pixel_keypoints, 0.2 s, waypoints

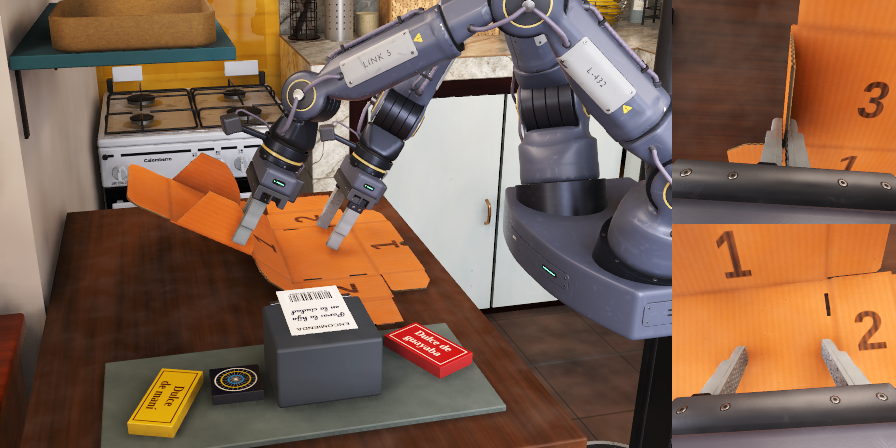R -11 11 1387, -49 84 23, -19 -36 91, 82. L -137 15 1203, -47 85 25, -19 -37 91, 3. Base. Camera 540, -1 -93 -37

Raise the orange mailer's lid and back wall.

R526424502497534501486498505 L476383503443491504444498507 B500499500
